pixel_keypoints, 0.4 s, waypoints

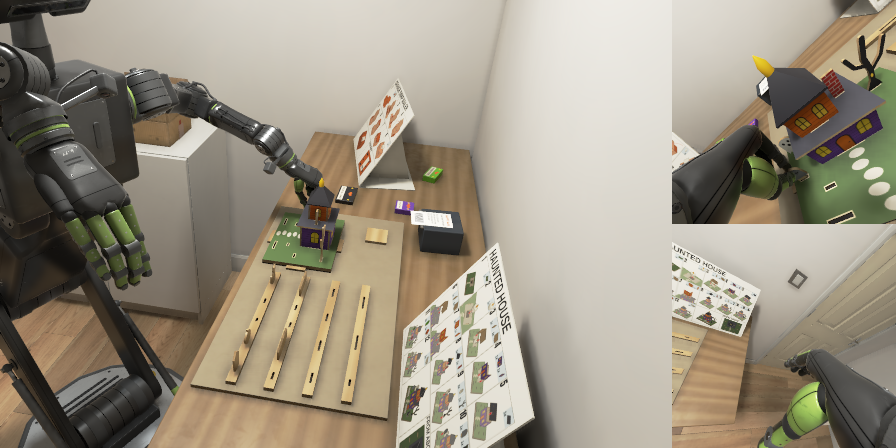R -277 34 639, -7 85 52, 83 34 -45, 96, tips 15 -12 123, 21 106 124, 4 106 125, -13 107 122, -28 104 102. L -75 -56 1506, 2 80 60, -100 -3 8, 0, tips 16 -38 125, 16 -53 126, 7 -44 68, -10 -41 60, -22 -40 55. Base. Camera 806, 7 -85 -52

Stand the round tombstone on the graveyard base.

R257406500245515500305567500 L471419502468472502478473501t501494498i501506498m500500501r500500500l500500500 B500500500
